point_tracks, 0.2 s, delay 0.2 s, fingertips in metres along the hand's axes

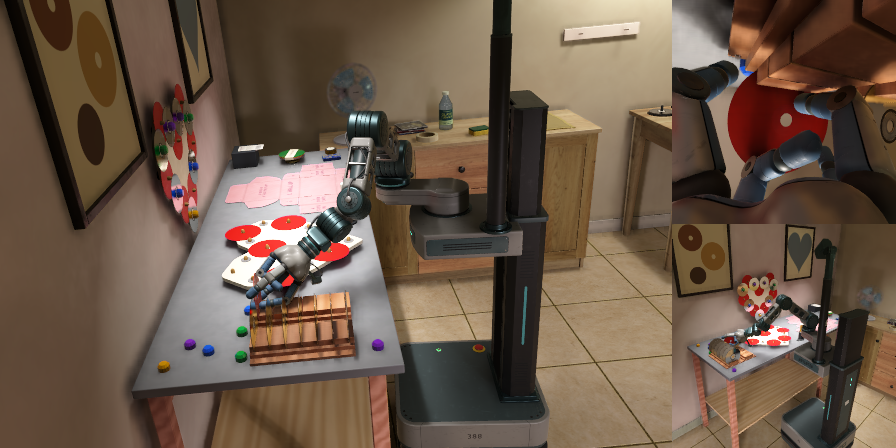R -197 177 1424, -74 67 -10, -2 -17 -98, 130, tips 0 -75 157, 29 0 158, 0 75 158, 24 0 98. Base. Camera 793, -9 -91 -41
0: (292.0, 261.4, 1.436)
1: (260.7, 295.1, 1.498)
2: (251.4, 292.1, 1.350)
3 thumb: (0.000, -0.075, 0.157)
4 index: (0.029, 0.000, 0.158)
5 middle: (0.000, 0.075, 0.158)
6 ring: (0.024, 0.000, 0.098)
base: (0.000, 0.000, 0.000)

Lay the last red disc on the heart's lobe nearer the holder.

0: (292.0, 261.4, 1.437)
1: (260.3, 295.0, 1.490)
2: (252.0, 292.4, 1.359)
3 thumb: (0.000, -0.067, 0.157)
5 middle: (0.000, 0.066, 0.158)
6 ring: (0.023, 0.000, 0.098)
